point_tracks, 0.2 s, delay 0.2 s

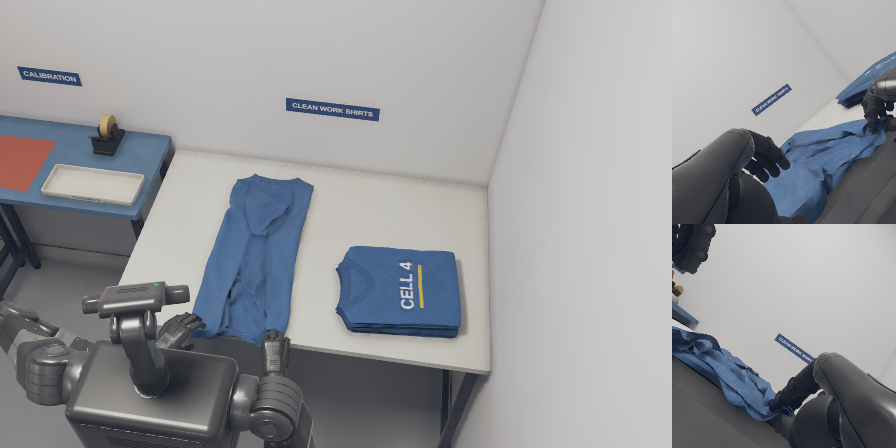R -184 324 1856, -5 -25 97, 1 -97 -25, 0, tips 13 41 123, 23 53 126, 4 57 128, -13 48 122, -28 49 109. L -381 304 1792, 32 9 94, -44 90 6, 50, tips 15 -14 125, 21 -79 125, 4 -79 125, -13 -80 122, -28 -81 110. Base. Camera 2444, 4 -65 -76
0: (267.3, 357.6, 1.740)
1: (269.4, 341.8, 1.858)
2: (269.3, 335.2, 1.853)
3: (0.013, 0.041, 0.123)
4: (0.023, 0.053, 0.126)
5: (0.004, 0.057, 0.128)
6: (-0.013, 0.048, 0.122)
7: (-0.028, 0.049, 0.109)
10: (170.3, 338.3, 1.679)
11: (189.2, 346.5, 1.794)
12: (200.1, 323.7, 1.790)
13: (0.015, -0.014, 0.125)
14: (0.021, -0.079, 0.125)
15: (0.004, -0.079, 0.125)
16: (-0.013, -0.080, 0.122)
17: (-0.028, -0.081, 0.110)
base: (0.000, 0.000, 0.000)

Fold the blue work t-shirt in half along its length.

0: (267.9, 359.0, 1.741)
1: (269.7, 343.1, 1.860)
2: (269.5, 335.3, 1.853)
3: (0.015, 0.038, 0.124)
4: (0.021, 0.057, 0.126)
5: (0.004, 0.056, 0.125)
6: (-0.013, 0.056, 0.122)
7: (-0.028, 0.057, 0.109)
10: (170.4, 338.2, 1.679)
11: (189.4, 346.5, 1.794)
12: (200.3, 323.6, 1.790)
13: (0.015, -0.015, 0.125)
17: (-0.028, -0.082, 0.110)
